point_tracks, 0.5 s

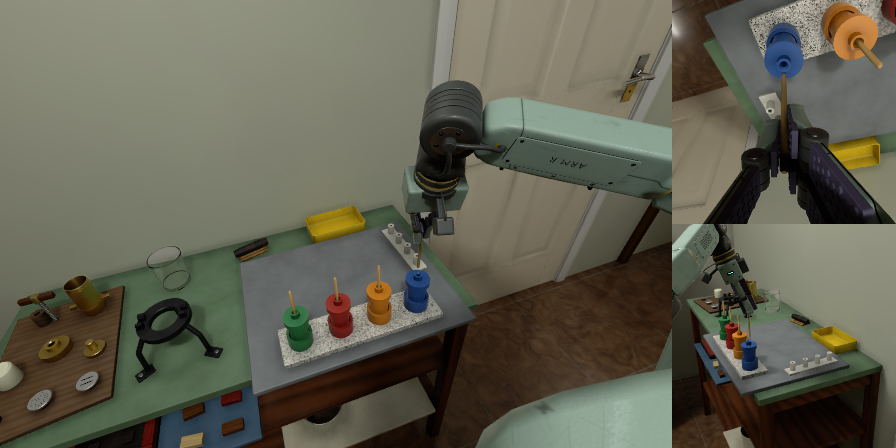R 156 11 586, 8 54 84, -100 6 6, 4. Base. Camera 596, -8 -80 -60
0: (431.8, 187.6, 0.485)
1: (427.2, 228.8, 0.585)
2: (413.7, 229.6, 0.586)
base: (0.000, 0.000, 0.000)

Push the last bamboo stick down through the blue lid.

0: (432.4, 192.0, 0.485)
1: (426.4, 232.9, 0.585)
2: (415.3, 233.5, 0.586)
